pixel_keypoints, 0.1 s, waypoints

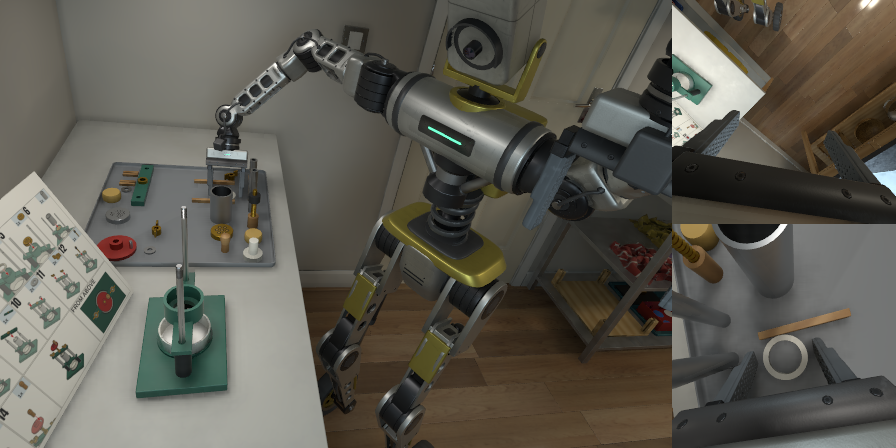R -311 -90 1289, -9 98 17, -98 -5 -21, 72. L 224 23 388, -17 80 57, 67 52 -53, 110. Base. Camera 739, 17 -80 -57

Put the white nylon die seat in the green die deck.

R392387500404453499375449501 L846341499 B499500500
